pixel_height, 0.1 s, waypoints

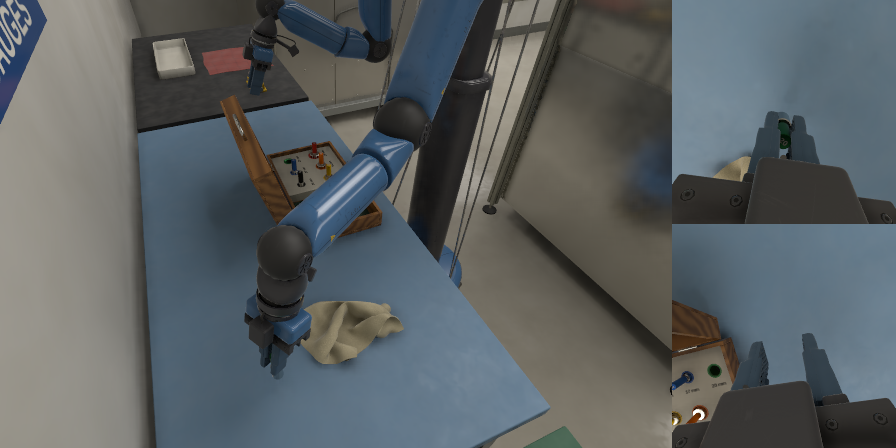R -244 490 1088, -32 94 -10, -30 0 95, 36. L -108 605 302, -16 96 -22, -80 0 60, 13. Base. Camera 691, -1 69 72, 100 1 0

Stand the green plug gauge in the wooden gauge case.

R253086201500500500500 L288299116501522499487 B500500500
